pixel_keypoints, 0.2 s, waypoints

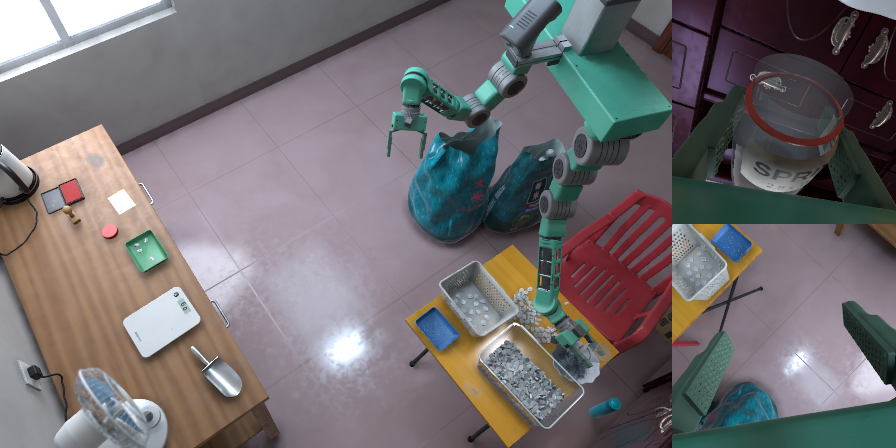R 239 -245 1779, -8 90 42, -99 -4 -10, 104. L 915 478 1797, 58 75 -32, 79 -43 43, 67. Base. Camera 1918, 1 -51 -86

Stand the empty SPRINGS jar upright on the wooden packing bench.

L734657492764691493753708492 B500500500
